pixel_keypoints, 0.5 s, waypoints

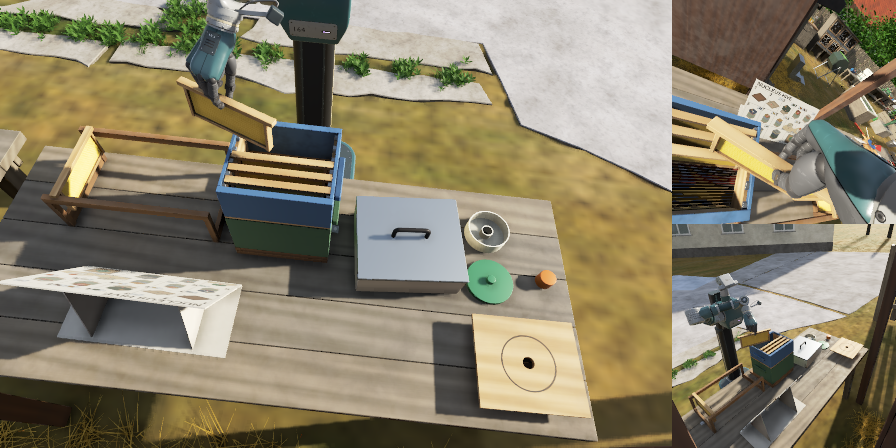R -232 -259 846, -5 49 87, -47 75 -46, 6, tips 15 32 124, 16 60 125, 7 45 63, -10 43 56, -22 41 51. Base. Camera 1052, 5 -49 -87

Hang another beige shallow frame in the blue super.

R434245492441313492438324494t501510497i501490497m500500500r500500500l501499501 B500500500
